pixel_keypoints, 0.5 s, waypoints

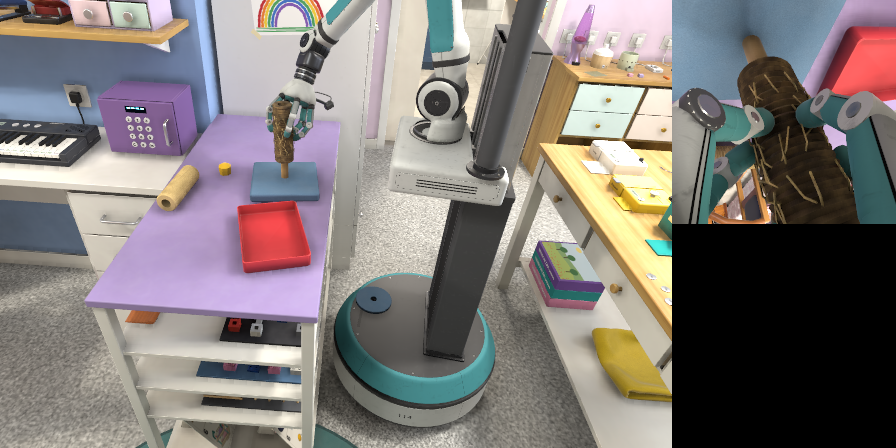R -142 -262 1259, -34 93 13, -45 -3 -89, 59, tips 0 -25 143, 27 -10 147, 28 34 146, -27 34 146, -26 -9 147. Base. Camera 1505, 4 -81 -59

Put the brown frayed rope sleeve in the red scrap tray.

R462229433455301430441289438t500506497i476509487m483484492r516482492l525509486 B500500500
